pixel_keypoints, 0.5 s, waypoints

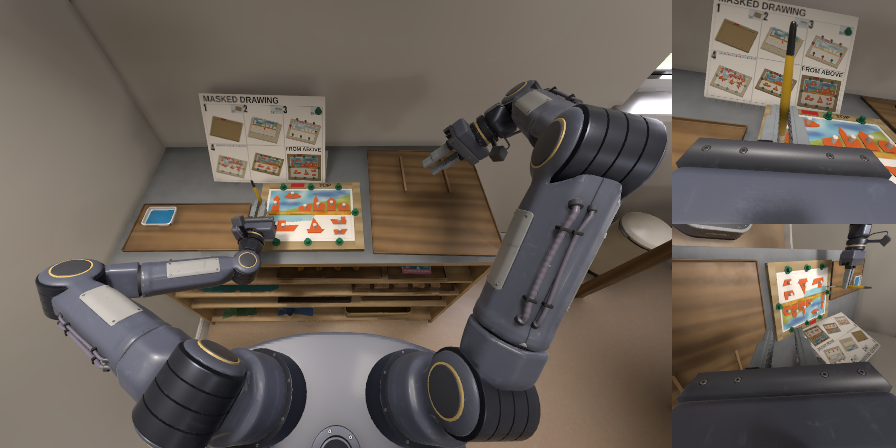R 246 -150 699, -64 43 63, -77 -36 -54, 28. L -228 -60 823, 0 -76 65, 100 -4 -4, 11. Base. Head 0 56. Camera 767, 0 -56 -83

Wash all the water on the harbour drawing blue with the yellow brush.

R639368499 L421521503431474503424474503 B500500500 E500500
